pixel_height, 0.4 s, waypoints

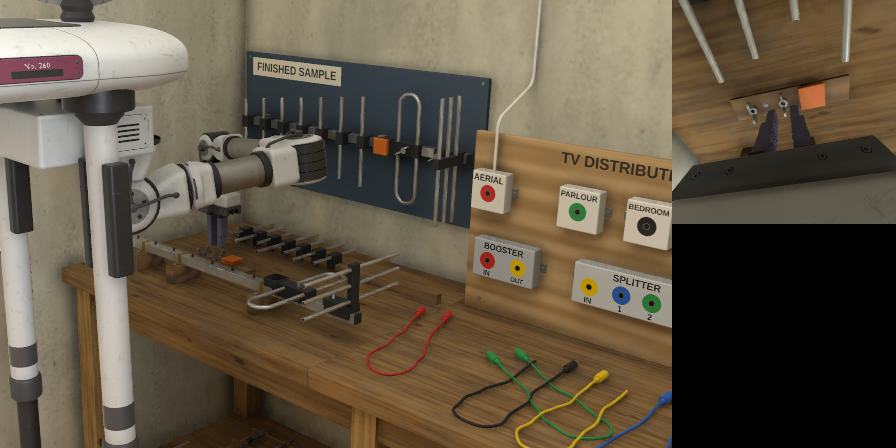R -258 610 1978, 0 100 -1, 76 -1 -64, 18. Base. Camera 665, 1 27 96, 100 -3 0

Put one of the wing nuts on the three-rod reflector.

R217247039500502500500 B500500500
